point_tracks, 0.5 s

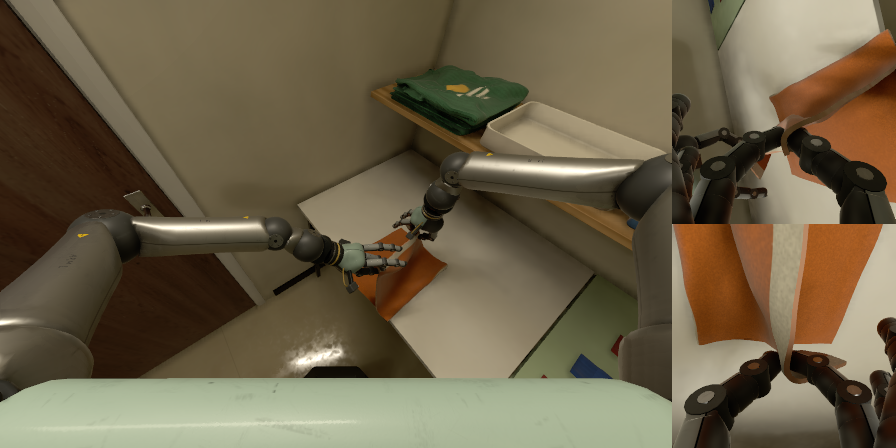R 277 34 782, 6 46 89, -74 -58 35, 0, tips 0 -10 146, 23 78 145, 0 7 147, -23 78 145. L 121 126 657, 81 32 49, -59 55 60, 0, tips 0 11 146, 23 -78 145, 0 -5 147, -23 -78 145. Base. Head 0 53. Camera 1547, 0 -60 -80
0: (428.1, 215.7, 0.676)
1: (420.1, 235.0, 0.779)
2: (414.9, 231.5, 0.786)
3: (0.000, -0.010, 0.146)
4: (0.023, 0.078, 0.145)
5: (0.000, 0.007, 0.147)
6: (-0.023, 0.078, 0.145)
10: (344.4, 256.8, 0.598)
11: (375.5, 269.1, 0.663)
12: (380.4, 266.0, 0.651)
13: (0.000, 0.011, 0.146)
14: (0.023, -0.078, 0.145)
15: (0.000, -0.005, 0.147)
16: (-0.023, -0.078, 0.145)
base: (0.000, 0.000, 0.000)
head: (0.000, 0.918)

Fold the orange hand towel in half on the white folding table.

0: (442.2, 216.4, 0.630)
1: (431.4, 236.8, 0.733)
2: (426.1, 232.7, 0.740)
3: (0.000, 0.025, 0.123)
5: (0.000, -0.040, 0.108)
10: (344.5, 262.6, 0.584)
11: (377.0, 273.7, 0.648)
12: (381.9, 270.6, 0.636)
13: (0.000, -0.023, 0.123)
15: (0.000, 0.042, 0.107)
head: (-0.003, 0.918)
